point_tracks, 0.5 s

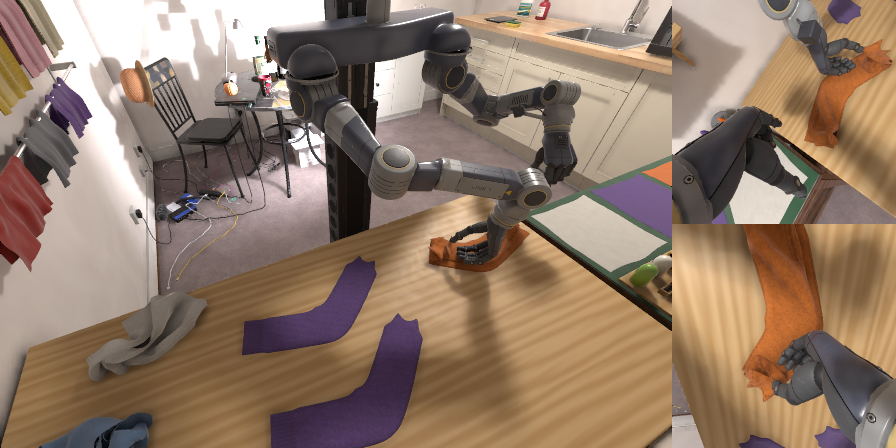R 332 57 850, -76 31 57, 59 69 42, 25, tips 15 27 124, 21 67 125, 4 67 125, -12 67 122, -28 70 109. L 574 -115 886, 3 74 67, 9 -67 74, 70, tips 15 12 123, 15 -103 125, 6 -43 74, -10 -40 66, -22 -39 60. Base. Camera 1449, -3 -74 -67
0: (504.8, 230.8, 0.782)
1: (453.9, 238.3, 0.841)
2: (461.0, 249.3, 0.860)
3: (0.015, 0.027, 0.124)
4: (0.021, 0.067, 0.125)
5: (0.004, 0.067, 0.125)
6: (-0.012, 0.067, 0.122)
7: (-0.028, 0.070, 0.109)
10: (557.1, 143.5, 0.806)
11: (532.2, 173.4, 0.920)
12: (544.5, 191.7, 0.853)
13: (0.015, 0.012, 0.123)
14: (0.015, -0.103, 0.125)
15: (0.006, -0.043, 0.074)
16: (-0.010, -0.040, 0.066)
17: (-0.022, -0.039, 0.060)
base: (0.000, 0.000, 0.000)

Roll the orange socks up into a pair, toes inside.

0: (502.7, 220.8, 0.764)
1: (453.2, 235.0, 0.834)
2: (466.4, 247.3, 0.850)
3: (0.015, 0.021, 0.124)
4: (0.021, 0.073, 0.125)
5: (0.004, 0.073, 0.125)
6: (-0.012, 0.073, 0.122)
7: (-0.028, 0.075, 0.109)
10: (557.0, 143.5, 0.806)
11: (532.1, 173.4, 0.919)
12: (544.4, 191.7, 0.853)
14: (0.015, -0.106, 0.124)
17: (-0.021, -0.039, 0.060)
